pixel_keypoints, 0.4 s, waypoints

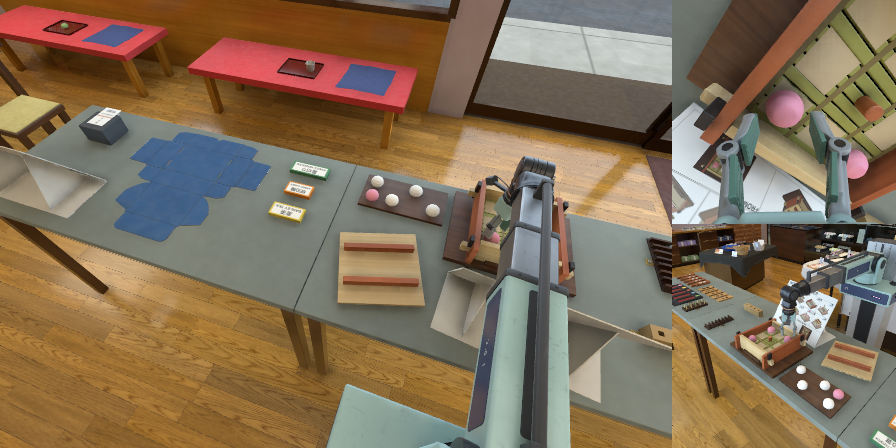R 475 16 961, 0 61 79, 91 -34 26, 51. Base. Camera 886, 0 -61 -79

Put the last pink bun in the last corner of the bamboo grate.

R622432550600479545620468544
